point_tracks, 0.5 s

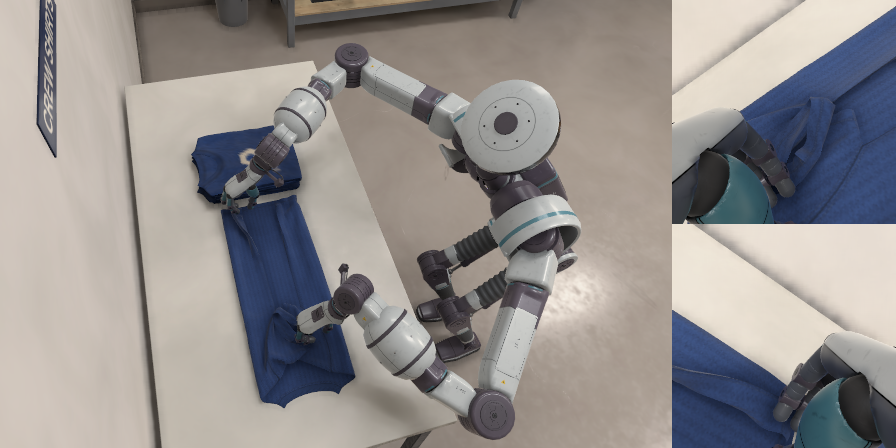R -311 -58 1817, -4 57 82, -96 21 -19, 26, tips 21 35 154, 30 81 155, 6 81 155. L -52 312 1575, 8 53 84, 96 -28 8, 26, tips 22 -35 153, 30 -81 155, 6 -81 154. Base. Camera 1509, 6 -57 -82
0: (238.4, 183.3, 1.718)
1: (248.9, 204.3, 1.821)
2: (235.4, 207.1, 1.812)
3: (0.021, 0.035, 0.154)
4: (0.030, 0.081, 0.155)
5: (0.006, 0.081, 0.155)
10: (312.0, 314.2, 1.474)
11: (324.6, 328.1, 1.577)
12: (309.3, 332.7, 1.573)
13: (0.022, -0.035, 0.153)
14: (0.030, -0.081, 0.155)
15: (0.006, -0.081, 0.154)
base: (0.000, 0.000, 0.000)

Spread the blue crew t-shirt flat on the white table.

0: (245.6, 182.0, 1.724)
1: (256.6, 202.8, 1.827)
2: (243.1, 205.7, 1.820)
5: (0.006, 0.081, 0.154)
10: (321.9, 312.3, 1.481)
11: (335.0, 326.0, 1.583)
12: (319.8, 330.8, 1.580)
13: (0.022, -0.034, 0.153)
14: (0.030, -0.082, 0.155)
